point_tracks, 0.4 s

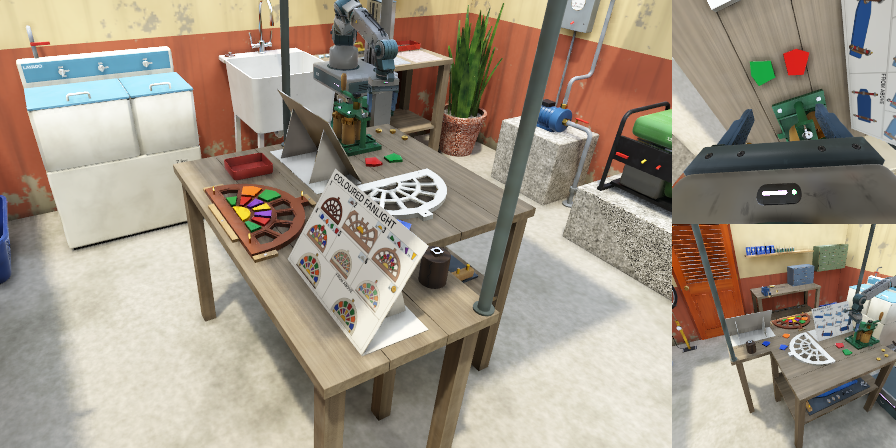R 180 -459 1986, -4 85 53, -96 11 -25, 89. Base. Camera 870, 3 -85 -53
0: (383.1, 76.5, 1.923)
1: (393.3, 106.1, 2.000)
2: (367.4, 107.7, 1.973)
base: (0.000, 0.000, 0.000)

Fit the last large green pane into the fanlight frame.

0: (396.8, 98.4, 1.952)
1: (405.6, 125.9, 2.036)
2: (382.1, 129.4, 1.995)
